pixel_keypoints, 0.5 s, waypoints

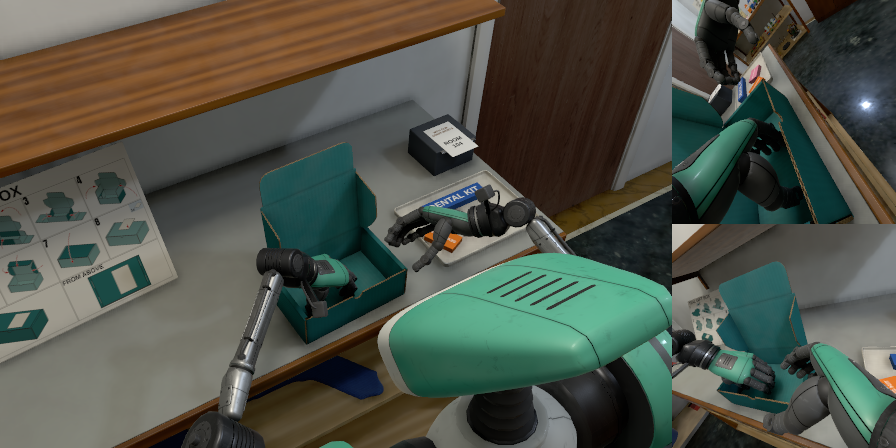R 130 51 1329, -70 71 7, -54 -59 60, 68, tips 15 5 125, 21 87 126, 4 87 125, -12 88 122, -28 89 109. L -13 155 1382, -7 62 78, -84 39 -38, 61, tips 15 -9 124, 21 -85 125, 4 -85 125, -13 -86 122, -28 -88 109. Base. Camera 1110, -1 -71 -70

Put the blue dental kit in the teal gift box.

R633448495605540510580504505t500508500i500495500m500497500r500499500l500500500 L501531450477603451514572455t500501500i500499500m500501500r500500500l500499500 B500500500
